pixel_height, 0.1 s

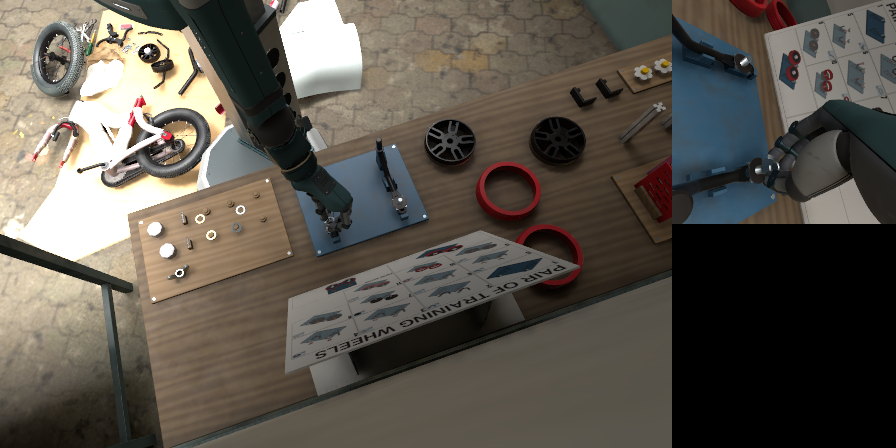R -68 759 287, -13 97 -21, 86 0 -52, 11, tips 15 33 124, 24 59 126, 7 58 125. Base. Camera 825, -7 94 34, 100 7 0

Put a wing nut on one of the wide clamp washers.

R329219062500500500489t501508498i499494498m500497499 B500500500
